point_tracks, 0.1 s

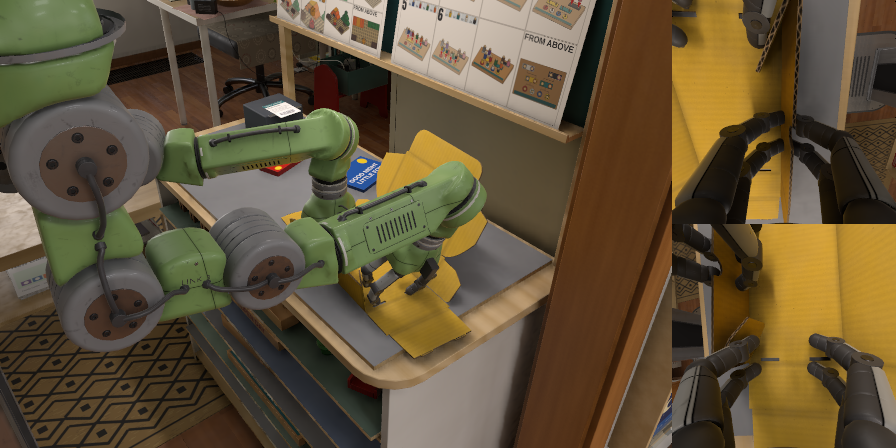R 93 107 1045, -29 59 75, 86 -18 47, 54, tips 18 -34 146, 18 36 146, -18 36 146, -18 -36 146. L -12 69 1101, -1 84 55, -87 27 -42, 0, tips 18 7 145, 18 -5 145, -18 -4 145, -18 8 145. Base. Camera 718, -2 -83 -56
0: (415.3, 245.5, 0.954)
1: (370.6, 289.5, 1.027)
2: (405.6, 279.6, 1.062)
3: (0.018, -0.034, 0.146)
4: (0.018, 0.036, 0.146)
5: (-0.018, 0.036, 0.146)
6: (-0.018, -0.036, 0.146)
10: (328.5, 205.0, 1.035)
11: (323.6, 262.5, 1.097)
12: (333.1, 259.3, 1.105)
13: (0.018, 0.007, 0.145)
14: (0.018, -0.005, 0.145)
15: (-0.018, -0.004, 0.145)
16: (-0.018, 0.008, 0.145)
base: (0.000, 0.000, 0.000)

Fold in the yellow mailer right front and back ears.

0: (414.3, 246.1, 0.953)
1: (368.9, 290.0, 1.025)
2: (404.4, 280.2, 1.061)
3: (0.019, -0.035, 0.147)
10: (328.6, 205.2, 1.035)
11: (323.6, 262.7, 1.097)
12: (333.1, 259.5, 1.105)
13: (0.018, -0.022, 0.125)
14: (0.018, 0.035, 0.115)
15: (-0.018, 0.035, 0.115)
16: (-0.018, -0.032, 0.115)
